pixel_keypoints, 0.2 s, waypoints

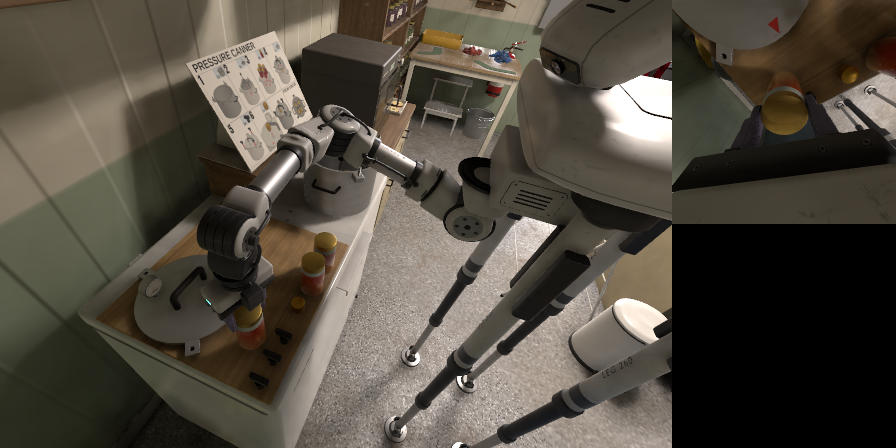R -172 171 582, -9 71 69, 65 -48 58, 56. Base. Camera 1528, 9 -71 -69

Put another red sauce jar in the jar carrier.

R412526530404602533432573519 B500500500
